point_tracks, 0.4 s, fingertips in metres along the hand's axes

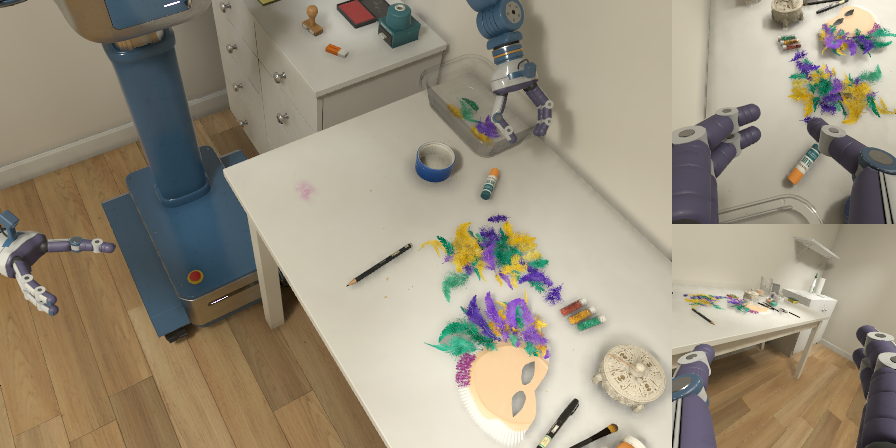R -422 81 944, 94 31 -13, -29 55 -78, 126, tips 0 -75 146, 12 74 147, -12 74 147. L 390 -189 1184, 26 96 12, -96 27 -7, 43, tips 0 30 145, 12 -29 146, -12 -29 146. Camera 1022, 2 -59 -81
0: (14.2, 249.5, 0.959)
1: (104.6, 246.6, 1.001)
2: (47.3, 302.1, 0.887)
3 thumb: (0.000, -0.075, 0.146)
4 index: (0.012, 0.074, 0.147)
5 middle: (-0.012, 0.074, 0.147)
10: (511.7, 73.5, 1.170)
11: (510.4, 135.1, 1.182)
12: (538.9, 127.3, 1.187)
13 thumb: (0.000, 0.030, 0.145)
14 index: (0.012, -0.029, 0.146)
15 middle: (-0.012, -0.029, 0.146)

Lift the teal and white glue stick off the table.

0: (14.3, 249.6, 0.960)
1: (104.6, 246.6, 1.001)
2: (47.4, 302.2, 0.887)
10: (500.0, 93.3, 1.212)
11: (484.9, 149.4, 1.262)
12: (514.7, 149.4, 1.237)
13 thumb: (0.000, 0.031, 0.145)
14 index: (0.012, -0.030, 0.146)
15 middle: (-0.012, -0.030, 0.146)
